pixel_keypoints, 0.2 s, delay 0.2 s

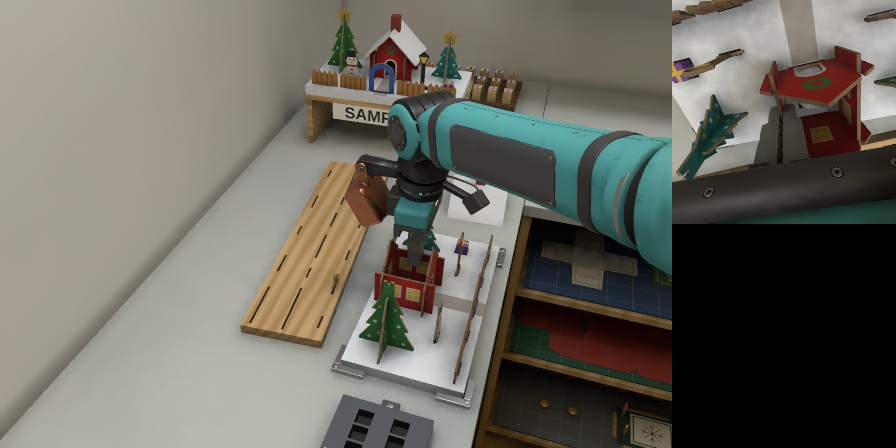R 122 49 948, 2 80 60, -35 57 -74, 2. Camera 1497, -1 -80 -60

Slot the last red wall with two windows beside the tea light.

R583450501581533510573560491
